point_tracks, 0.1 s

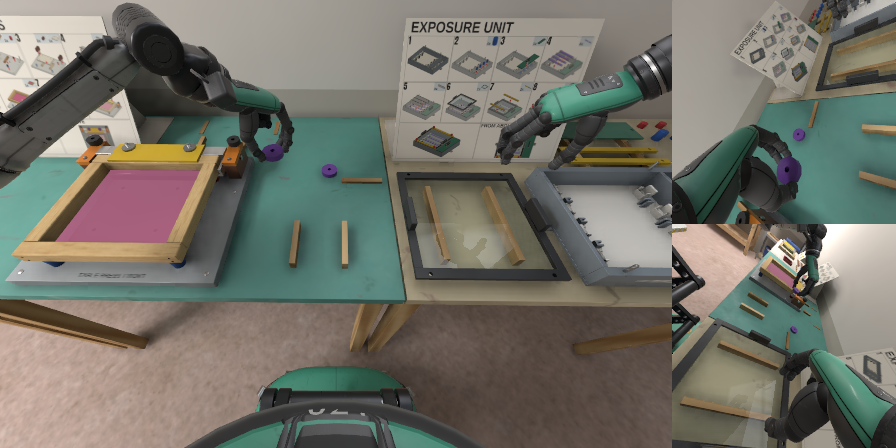R 338 -113 425, 0 57 82, -96 -22 15, 63, tips 15 8 124, 24 86 126, 6 86 126, -10 40 66, -21 39 59. L -122 -141 466, 0 58 82, -71 57 -41, 30, tips 15 -24 124, 24 -70 125, 6 -69 125, -10 -42 56, -22 -42 51. Base. Head 0 46. Camera 442, 0 -58 -82
0: (589.4, 86.1, 0.327)
1: (556.9, 161.9, 0.419)
2: (504.8, 153.3, 0.432)
3: (0.015, 0.008, 0.124)
4: (0.024, 0.086, 0.126)
5: (0.006, 0.086, 0.126)
6: (-0.010, 0.040, 0.066)
7: (-0.021, 0.039, 0.059)
10: (254.0, 82.5, 0.368)
11: (259.7, 154.7, 0.456)
12: (281.4, 142.7, 0.477)
13: (0.015, -0.024, 0.124)
14: (0.024, -0.070, 0.125)
15: (0.006, -0.069, 0.125)
16: (-0.010, -0.042, 0.056)
17: (-0.022, -0.042, 0.051)
base: (0.000, 0.000, 0.000)
head: (0.001, 0.808)

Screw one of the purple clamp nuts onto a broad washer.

0: (588.8, 85.9, 0.327)
1: (556.5, 161.7, 0.419)
2: (504.4, 153.2, 0.432)
10: (253.7, 82.5, 0.369)
11: (262.8, 152.8, 0.459)
12: (278.1, 144.4, 0.474)
13: (0.017, -0.044, 0.119)
14: (0.023, -0.059, 0.122)
15: (0.006, -0.060, 0.122)
16: (-0.010, -0.043, 0.056)
17: (-0.021, -0.042, 0.051)
base: (0.003, 0.015, 0.000)
